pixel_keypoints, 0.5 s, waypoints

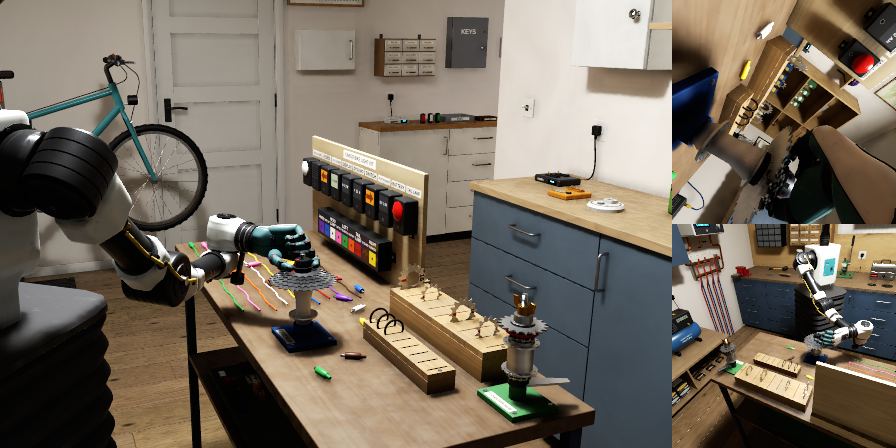R -67 81 1377, 39 31 -87, 92 -10 38, 25, tips 15 19 125, 15 73 125, 6 44 70, -10 40 63, -22 39 57. Base. Camera 581, 1 -97 -25

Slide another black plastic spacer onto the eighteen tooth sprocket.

R446530500453562499478558501t500496500i500506500m500500501r500500500l500500500
